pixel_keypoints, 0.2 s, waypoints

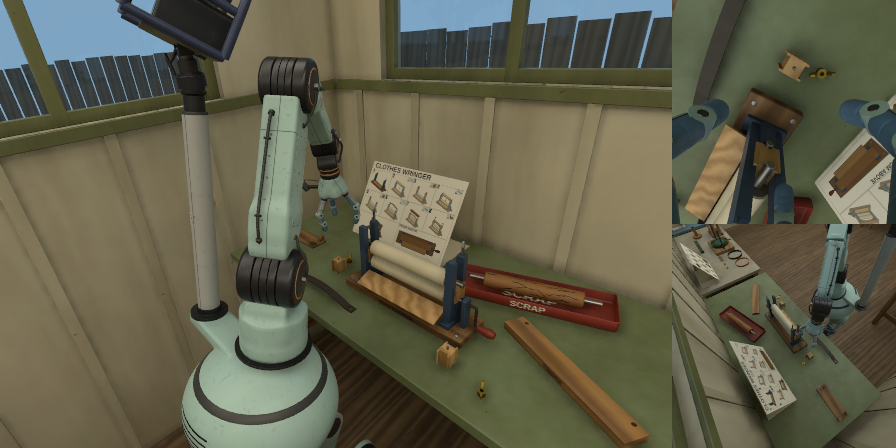R 7 -15 1194, 16 86 49, 73 -43 53, 95, tips 0 -55 147, 48 28 147, -48 28 147. Base. Camera 740, -8 -89 -45

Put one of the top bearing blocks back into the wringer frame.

R493464531487525532510503527t500500500i500500500m500500500 B500500500
